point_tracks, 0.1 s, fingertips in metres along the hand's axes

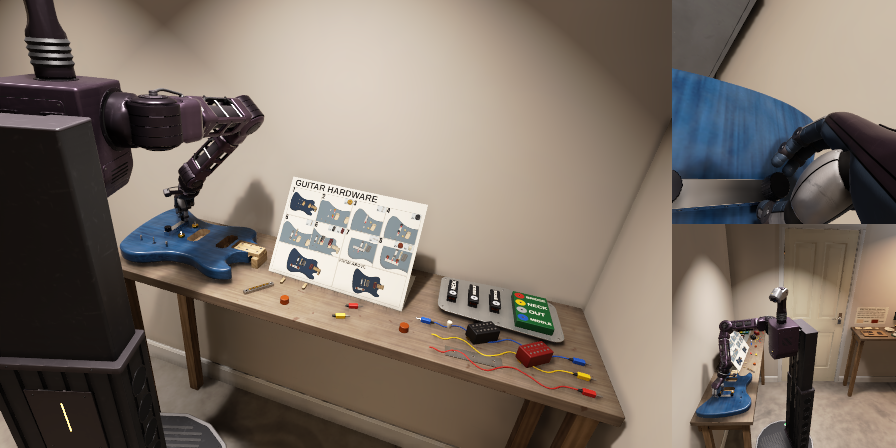R -516 -26 1276, -7 89 44, -61 -39 69, 30, tips 12 18 104, 20 60 105, 6 60 105, -8 34 56, -18 33 50. Base. Camera 657, 7 -90 -44
0: (178.6, 182.1, 1.223)
1: (185.1, 218.2, 1.259)
2: (180.2, 212.7, 1.294)
3 thumb: (0.012, 0.018, 0.104)
4 index: (0.020, 0.060, 0.105)
5 middle: (0.006, 0.060, 0.105)
6 ring: (-0.008, 0.034, 0.056)
7 little: (-0.018, 0.033, 0.050)
base: (0.000, 0.000, 0.000)

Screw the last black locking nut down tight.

0: (178.7, 181.8, 1.224)
1: (188.4, 216.9, 1.268)
2: (176.9, 213.6, 1.285)
4 index: (0.020, 0.061, 0.105)
7 little: (-0.017, 0.033, 0.049)
